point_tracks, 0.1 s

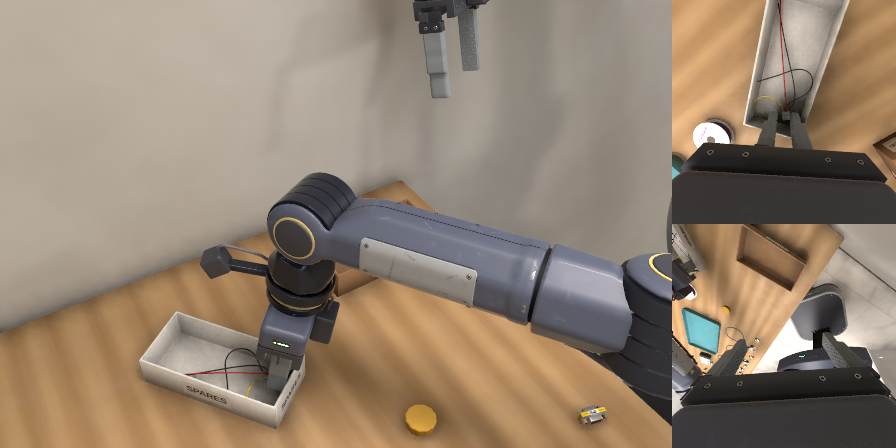R 143 -179 825, 17 90 40, 43 -43 79, 110. L -62 165 786, -19 76 62, 19 -59 78, 19. Camera 1458, 1 -75 -66
0: (445.0, -34.2, 0.777)
1: (438.1, 87.2, 0.774)
2: (470.6, 58.6, 0.877)
10: (295.9, 294.6, 0.712)
11: (283.9, 356.2, 0.801)
12: (275.3, 382.2, 0.771)

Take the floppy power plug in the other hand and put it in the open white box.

0: (444.9, -34.1, 0.777)
1: (438.0, 87.3, 0.774)
2: (470.5, 58.6, 0.877)
10: (295.8, 293.4, 0.710)
11: (283.7, 355.2, 0.800)
12: (275.1, 381.3, 0.769)
